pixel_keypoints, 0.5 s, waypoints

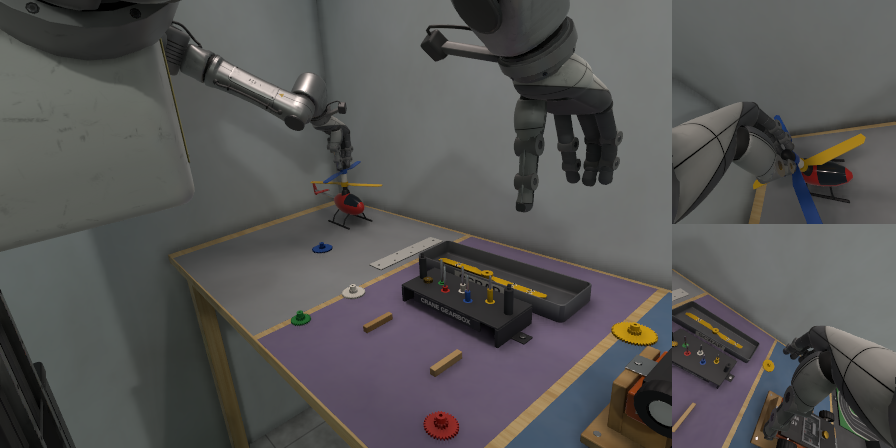R 243 -44 478, 12 93 34, 83 -28 49, 104, tips 9 -10 133, 25 112 135, 7 113 135, -11 113 131. L 17 -170 1194, 12 93 34, -43 36 -83, 13, tips 16 -35 135, 26 -65 136, 6 -64 136, -12 -47 60. Base. Camera 424, -12 -93 -34

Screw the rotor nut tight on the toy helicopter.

R719274500679461500742423500 L500340498502408494508403502t499504499i499494499m500494499r500502505 B500500500
